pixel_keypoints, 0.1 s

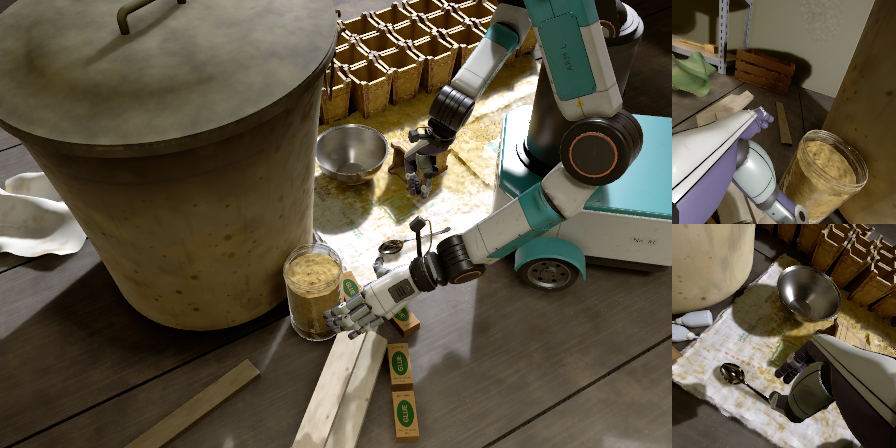R 185 -73 1544, 6 95 32, -44 -26 86, 19, tips 16 31 122, 23 64 123, 6 65 123, -8 31 78, -18 32 71. L 26 121 1310, -63 5 78, 61 -60 53, 93, tips 15 35 106, 21 -129 101, 4 -130 104, -13 -130 101, -32 -123 78. Camera 1204, -4 -69 -72

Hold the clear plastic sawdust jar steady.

R580397494588477505580469501t500500500i500500500m500500499r500500500l500500501 L557597500t500500499i500500500r500500500l500500500
